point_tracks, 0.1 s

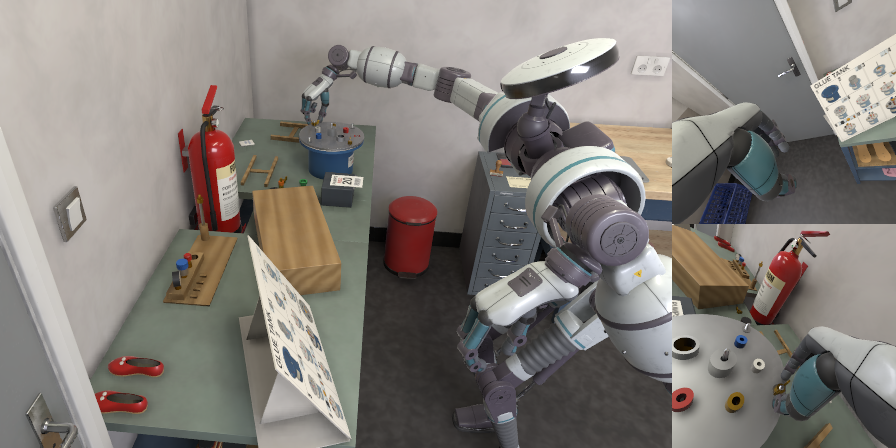R -84 -414 2088, -6 84 55, -84 25 -48, 15, tips 21 33 154, 23 83 155, 8 54 92. L 246 197 833, -3 83 56, 94 -16 29, 40, tips 21 -27 153, 30 -88 155, 6 -88 154. Base. Camera 1006, 3 -83 -56
0: (314.8, 88.2, 2.022)
1: (317.4, 117.2, 2.096)
2: (309.7, 118.6, 2.079)
3: (0.021, 0.033, 0.154)
4: (0.023, 0.083, 0.155)
5: (0.008, 0.054, 0.092)
10: (507.5, 290.8, 0.766)
11: (507.7, 344.3, 0.842)
12: (474.7, 353.0, 0.824)
13: (0.021, -0.027, 0.153)
14: (0.030, -0.088, 0.155)
15: (0.006, -0.088, 0.154)
base: (0.000, 0.000, 0.000)

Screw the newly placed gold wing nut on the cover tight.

0: (314.2, 88.4, 2.023)
1: (315.8, 117.5, 2.096)
2: (310.4, 118.9, 2.080)
3: (0.021, 0.039, 0.154)
4: (0.023, 0.077, 0.155)
10: (506.4, 290.8, 0.766)
11: (506.8, 344.2, 0.842)
12: (473.7, 353.0, 0.825)
